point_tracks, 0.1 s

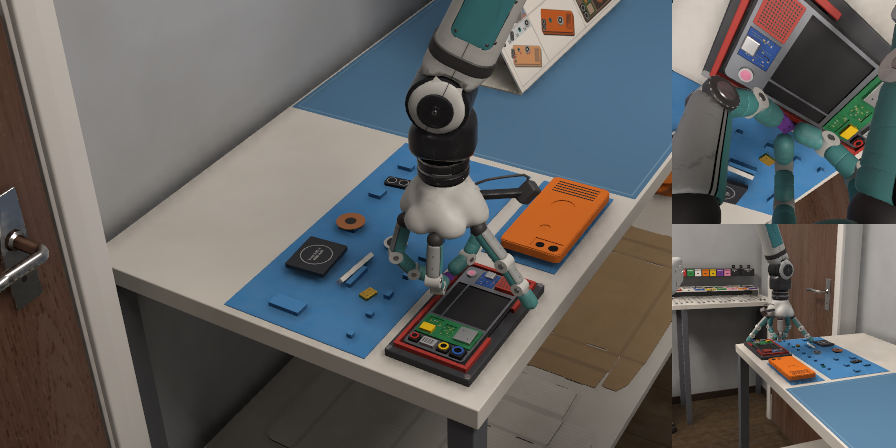R 133 66 1365, 7 82 56, -80 38 -46, 16, tips 0 -15 133, 108 -35 134, 10 13 134, -10 14 133, -110 -35 132. Base. Camera 874, -6 -82 -57
0: (442.8, 194.6, 1.298)
1: (455.3, 271.0, 1.374)
2: (432.8, 283.0, 1.357)
3: (0.000, -0.015, 0.133)
4: (0.108, -0.035, 0.134)
5: (0.010, 0.013, 0.134)
6: (-0.010, 0.014, 0.133)
7: (-0.110, -0.035, 0.132)
base: (0.000, 0.000, 0.000)

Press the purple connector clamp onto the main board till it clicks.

0: (440.4, 201.1, 1.288)
1: (445.7, 279.2, 1.362)
2: (438.2, 289.0, 1.348)
3: (0.000, -0.014, 0.133)
4: (0.107, -0.035, 0.134)
5: (0.008, 0.011, 0.133)
6: (-0.009, 0.013, 0.132)
